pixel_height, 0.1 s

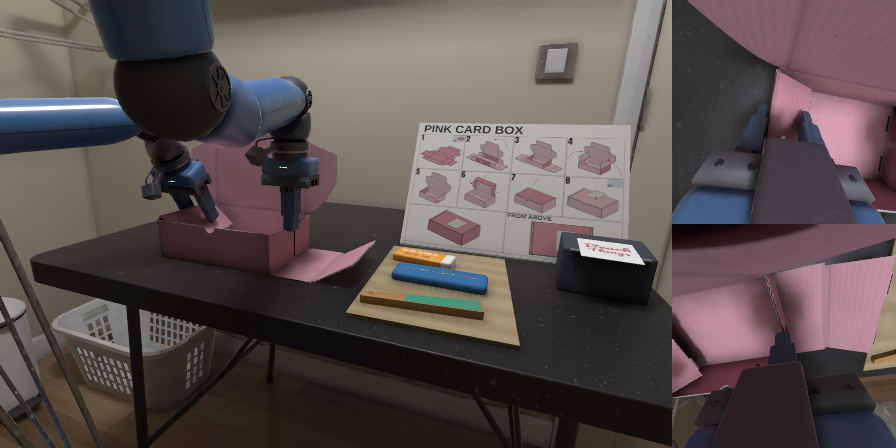R -82 182 682, 0 100 0, 93 0 -36, 0. L -286 189 782, 17 87 47, 94 1 -35, 45. Base. Camera 259, 0 26 97, 100 -1 0

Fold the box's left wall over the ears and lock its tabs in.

R290224074500500500501 L201214066500500500499 B500500500
